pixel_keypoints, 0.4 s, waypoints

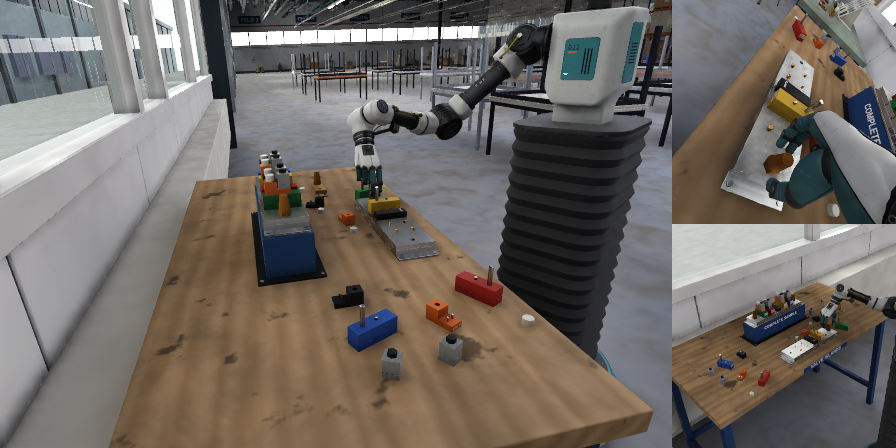R 115 -106 1283, 3 92 39, 12 38 -92, 40, tips 15 19 124, 24 75 125, 6 74 125, -10 40 66, -22 39 59. Base. Camera 1327, -4 -93 -37

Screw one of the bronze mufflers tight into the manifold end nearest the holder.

R536395502531448498542456504t500500500i500500500m500500500r500500500l500500500 B500500500
